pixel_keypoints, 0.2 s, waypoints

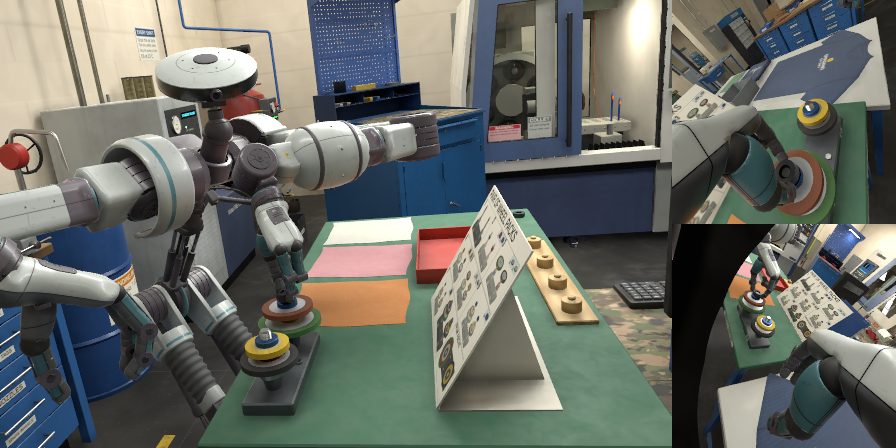R -290 179 657, 11 96 27, 80 -25 55, 58, tips 21 18 154, 30 97 155, 6 97 155. L -97 127 1057, 11 95 28, -52 -18 83, 19, tips 19 -29 153, 24 -82 155, 9 -55 88. Base. Camera 546, -11 -95 -28

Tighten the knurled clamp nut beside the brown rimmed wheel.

R236583499228739502292702498t500500500i500500500m500500500 L441507500447592494452598507t495485498i506513497m500500500 B500500500
